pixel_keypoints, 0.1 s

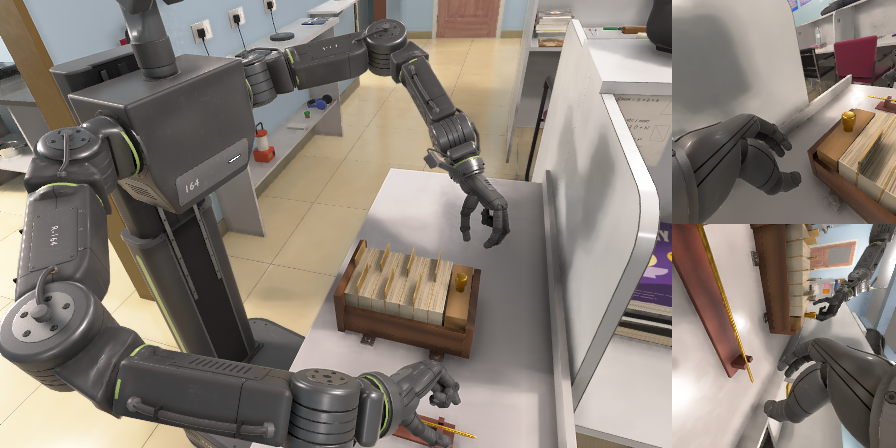R 137 242 509, 73 65 22, 31 -61 73, 40, tips 13 13 104, 20 66 105, 5 65 105, -8 34 56, -18 33 50. L 261 28 747, -13 96 25, -76 -26 60, 28, tips 12 -19 104, 20 -59 105, 5 -59 106, -8 -34 55, -17 -32 50. Base. Camera 598, -8 -80 -59

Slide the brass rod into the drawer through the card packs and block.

R543707504609826498613753506t500500500m500500500l500500500 L655424500626515502654527497t500501500i500500500m500500500r500500500l499500499 B500500500
